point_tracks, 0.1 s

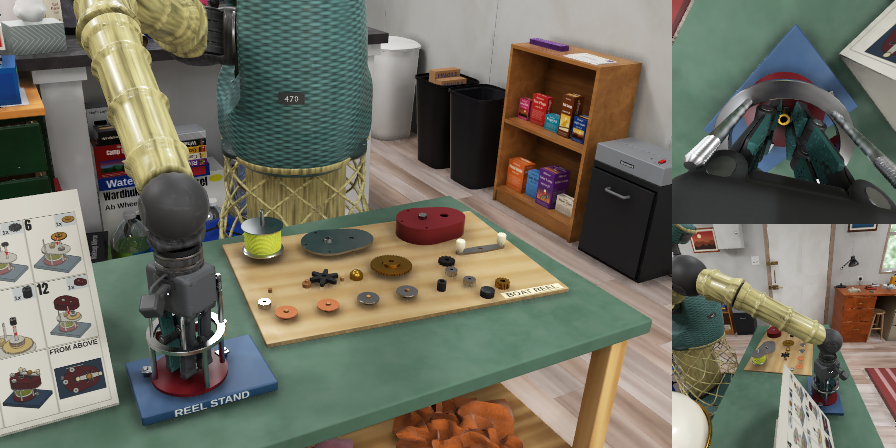R -207 186 970, -1 90 43, -81 -26 53, 17. Camera 631, 2 -91 -42
0: (180.5, 281.2, 0.919)
1: (196.9, 360.0, 0.961)
2: (178.7, 350.6, 0.980)

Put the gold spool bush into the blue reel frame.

0: (180.0, 279.0, 0.917)
1: (198.5, 359.0, 0.957)
2: (176.4, 347.6, 0.980)
